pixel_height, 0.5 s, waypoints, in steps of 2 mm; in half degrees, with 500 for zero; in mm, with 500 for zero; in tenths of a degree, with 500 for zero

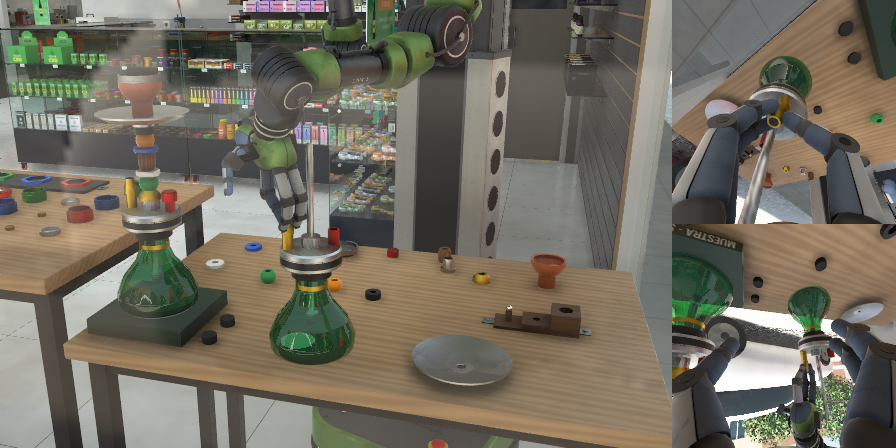R -149 345 1290, 7 76 -64, 100 0 10, 101, tips 0 -60 145, 12 58 146, -12 58 147. L -85 339 1066, 13 99 -3, -55 10 83, 4, tips 0 6 140, 12 -13 147, -12 -16 147. Base. Camera 1277, 0 31 95, 100 0 0

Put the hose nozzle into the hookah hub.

R259186466500500500499t500500500i500500500m500500500 L285228460500500500496t500471481i500532482m500533483 B500500500
